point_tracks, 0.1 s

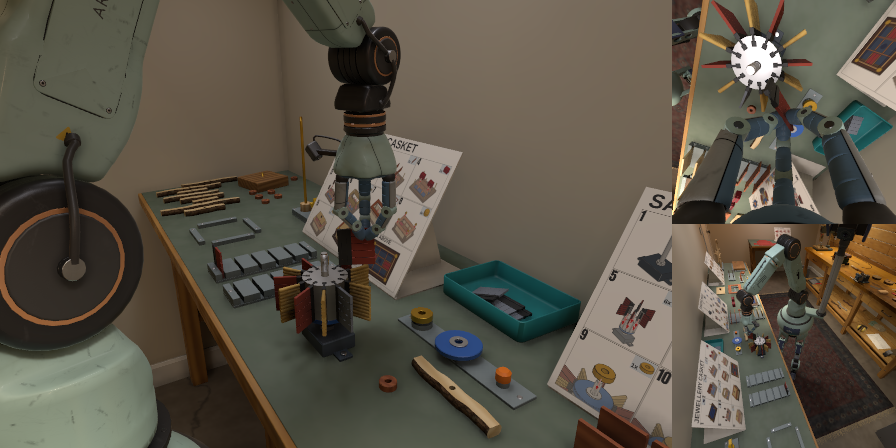R 45 10 735, 3 93 36, 88 -19 43, 0, tips 0 -7 145, 9 5 146, -6 2 146. Base. Camera 455, -3 -94 -34
0: (364.0, 151.9, 0.692)
1: (358.9, 230.7, 0.731)
2: (370.1, 228.1, 0.739)
3: (0.000, -0.007, 0.145)
4: (0.009, 0.005, 0.146)
5: (-0.006, 0.002, 0.146)
base: (0.000, 0.000, 0.000)

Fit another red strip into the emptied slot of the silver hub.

0: (365.0, 156.4, 0.687)
1: (354.9, 237.2, 0.720)
2: (376.5, 231.9, 0.738)
3: (0.000, 0.011, 0.134)
4: (-0.018, -0.010, 0.126)
5: (0.018, -0.010, 0.126)
